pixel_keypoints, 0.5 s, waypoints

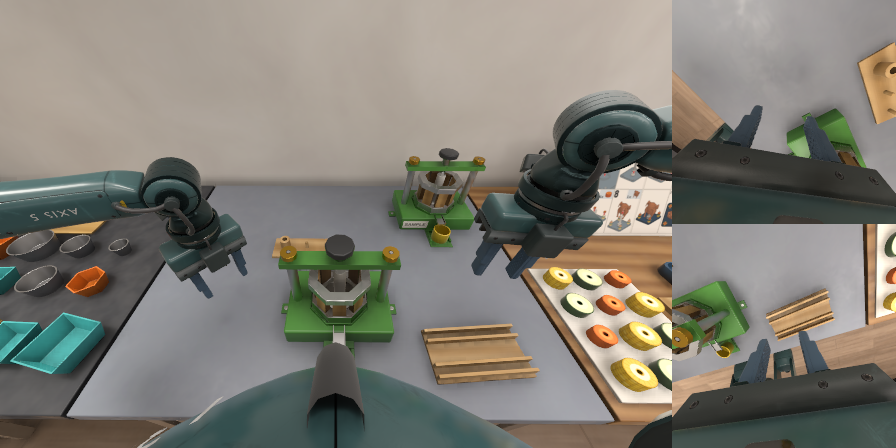R 246 66 368, -1 73 68, 99 8 -8, 41. L -210 105 455, 1 73 68, 71 -48 51, 59. Base. Head 0 43. Camera 528, 0 -73 -68

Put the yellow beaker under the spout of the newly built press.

R705472500 L363471601402521587369557580 B500500500
